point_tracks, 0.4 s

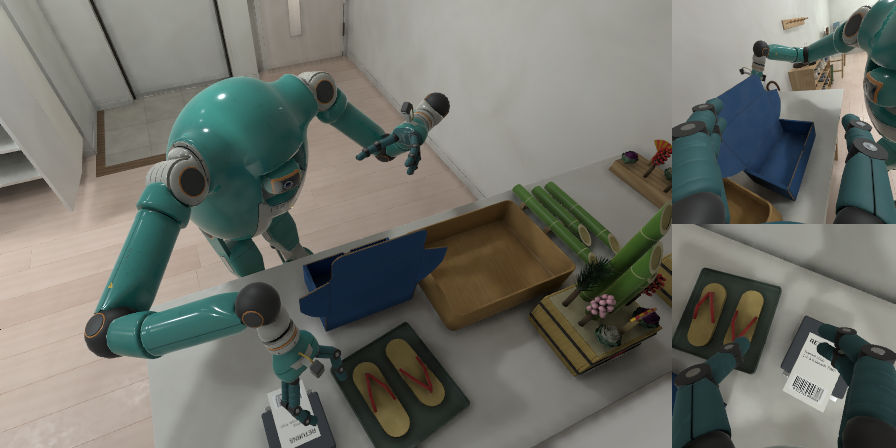R -21 316 698, 44 80 41, -63 60 -49, 76, tips 0 -48 146, 12 45 146, -12 45 146. L 118 -152 905, -62 67 -39, -71 -27 65, 126, tips 0 75 145, 12 -74 147, -12 -74 147. Base. Camera 897, 1 -65 -76
0: (292.0, 350.8, 0.648)
1: (339.7, 372.7, 0.722)
2: (306.3, 415.4, 0.675)
3: (0.000, -0.048, 0.146)
4: (0.012, 0.045, 0.146)
5: (-0.012, 0.045, 0.146)
10: (411.2, 130.7, 0.953)
11: (361.2, 154.9, 0.953)
12: (409.4, 164.7, 0.858)
13: (0.000, 0.075, 0.145)
14: (0.012, -0.074, 0.147)
15: (-0.012, -0.074, 0.147)
base: (0.000, 0.000, 0.000)

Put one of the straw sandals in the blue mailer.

0: (350.8, 340.7, 0.698)
1: (379.2, 364.1, 0.782)
2: (344.5, 395.7, 0.741)
3: (0.000, -0.047, 0.145)
4: (0.012, 0.046, 0.146)
5: (-0.012, 0.046, 0.146)
10: (411.3, 130.7, 0.953)
11: (361.3, 154.9, 0.953)
12: (409.6, 164.6, 0.858)
